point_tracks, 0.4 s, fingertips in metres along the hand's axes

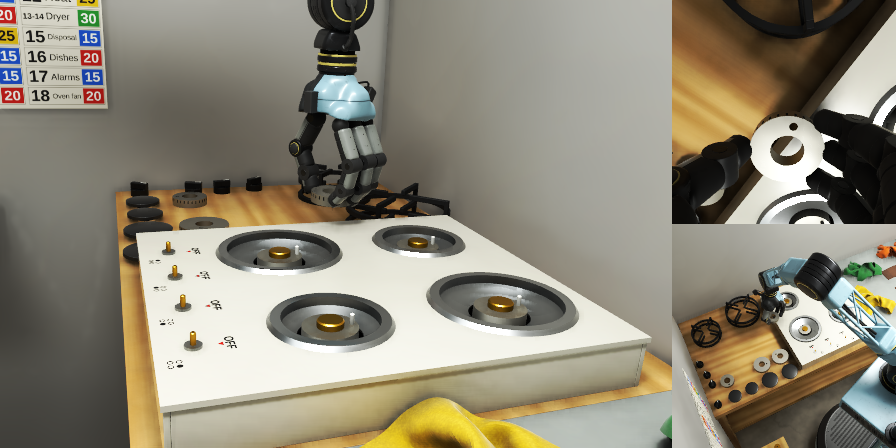R -8 -61 1035, -5 95 30, 77 23 -59, 62, tips 0 -41 176, 30 34 177, 0 45 179, -30 33 177. Camera 365, 4 -95 -30
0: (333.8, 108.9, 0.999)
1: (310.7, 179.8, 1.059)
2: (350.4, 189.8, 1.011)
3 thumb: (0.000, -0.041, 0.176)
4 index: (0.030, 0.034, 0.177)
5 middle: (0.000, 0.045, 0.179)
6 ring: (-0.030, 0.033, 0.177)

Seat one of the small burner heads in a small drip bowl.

0: (390.9, 119.2, 0.943)
1: (372.8, 193.4, 1.007)
2: (398.6, 204.7, 0.952)
3 thumb: (0.000, -0.028, 0.173)
4 index: (0.030, 0.031, 0.176)
5 middle: (0.000, 0.027, 0.176)
6 ring: (-0.030, 0.031, 0.177)
